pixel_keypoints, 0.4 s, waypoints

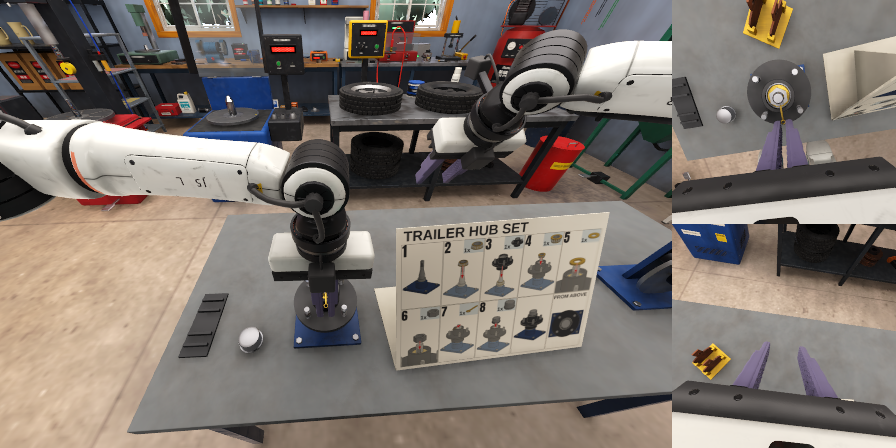R 218 -106 498, -3 22 97, 100 -3 4, 50. L -18 147 395, 0 74 67, 100 -2 2, 8. Base. Camera 1338, 0 -74 -67

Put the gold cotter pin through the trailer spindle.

R628383500 L485554518495616513482617513 B500500500
